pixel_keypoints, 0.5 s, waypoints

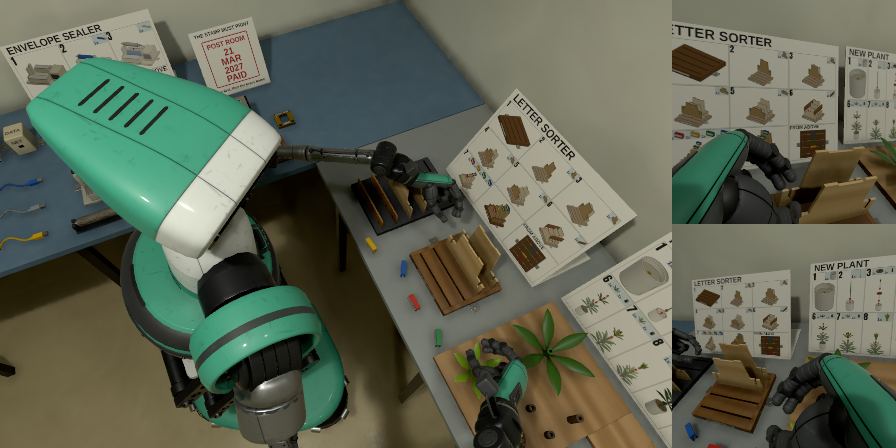R 277 245 820, -27 -23 93, 92 -35 18, 19, tips 15 30 124, 23 64 125, 6 64 125, -10 40 66, -21 40 60. L 282 -23 1056, 37 88 28, -90 42 -14, 18, tips 15 -30 124, 24 -64 126, 6 -63 125, -10 -41 65, -21 -39 59. Base. Camera 1058, -2 -49 -87

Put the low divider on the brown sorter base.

R684742500634693501649683500i500500500m500499500r500500500l500500500 L549348585557415585567409583t500500500i500500500m500500500r500500500l500500500
